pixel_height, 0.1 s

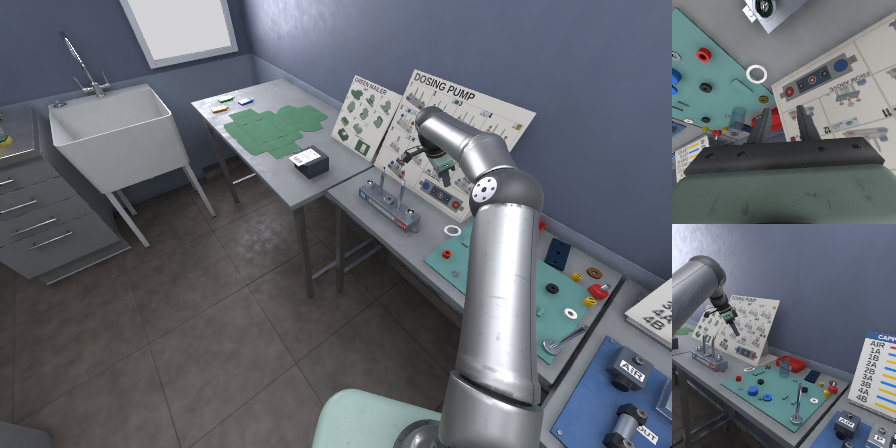R 346 544 693, 45 89 7, -15 -1 99, 36. Base. Camera 728, 0 74 67, 100 0 0

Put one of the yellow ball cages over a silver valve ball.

R460185177499528508500 B500500500
